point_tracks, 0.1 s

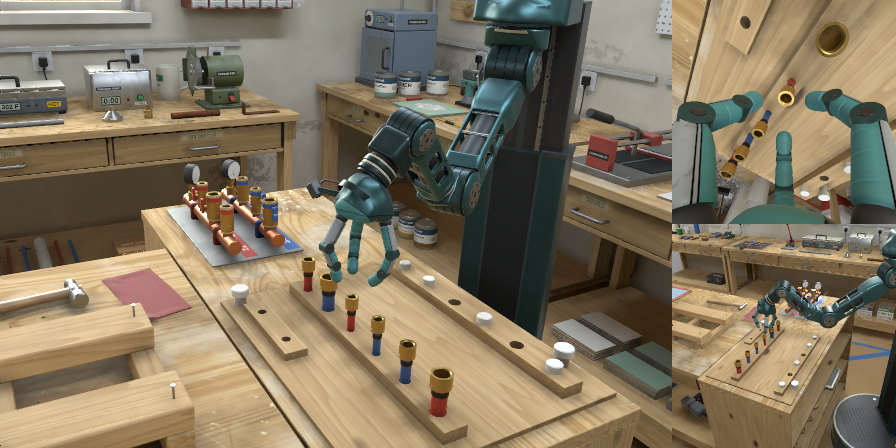R 30 78 1050, -12 96 24, 83 -3 56, 50, tips 0 -33 152, 29 17 152, -29 17 153. Base. Camera 594, 3 -93 -37
0: (363.8, 199.1, 1.021)
1: (336.0, 272.6, 1.031)
2: (371.0, 269.5, 1.069)
3: (0.000, -0.033, 0.152)
4: (0.029, 0.017, 0.152)
5: (-0.029, 0.017, 0.153)
base: (0.000, 0.000, 0.000)

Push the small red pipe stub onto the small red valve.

0: (362.8, 206.7, 1.025)
1: (337.3, 279.6, 1.037)
2: (367.9, 276.7, 1.071)
3: (0.000, -0.028, 0.152)
4: (0.025, 0.015, 0.152)
5: (-0.025, 0.014, 0.153)
